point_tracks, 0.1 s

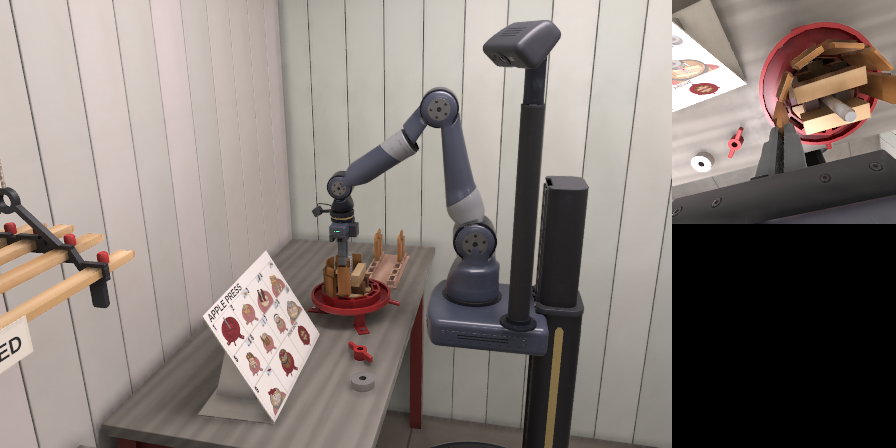R 21 104 1654, 3 95 31, 27 -31 91, 5. Base. Camera 817, -3 -95 -31
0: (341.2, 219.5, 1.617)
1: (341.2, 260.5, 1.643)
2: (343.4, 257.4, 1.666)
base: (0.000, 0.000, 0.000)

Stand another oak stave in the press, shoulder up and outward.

0: (341.2, 220.0, 1.617)
1: (341.5, 260.7, 1.646)
2: (343.2, 258.2, 1.664)
